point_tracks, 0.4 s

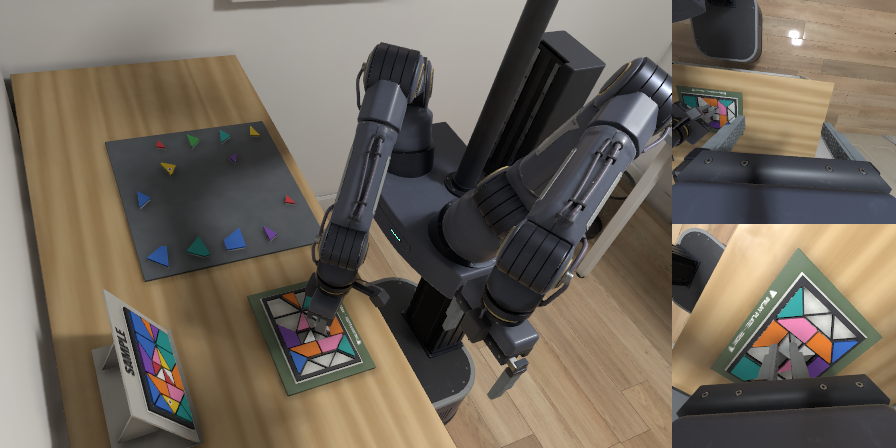R -24 189 1165, -16 68 72, -35 64 -68, 15. L 200 192 884, -16 68 71, 42 70 -57, 110. Base. Camera 1000, 16 -68 -71
0: (332.6, 283.2, 1.079)
1: (325.9, 314.2, 1.177)
2: (319.3, 328.0, 1.153)
10: (501.7, 306.6, 0.798)
11: (498.0, 392.9, 0.846)
12: (448.5, 319.2, 0.921)
base: (0.000, 0.000, 0.000)

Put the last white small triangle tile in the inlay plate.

0: (331.9, 284.4, 1.083)
1: (324.7, 316.6, 1.179)
2: (319.4, 327.5, 1.160)
10: (501.7, 306.5, 0.798)
11: (497.9, 392.9, 0.846)
12: (448.5, 319.1, 0.921)
base: (0.000, 0.000, 0.001)
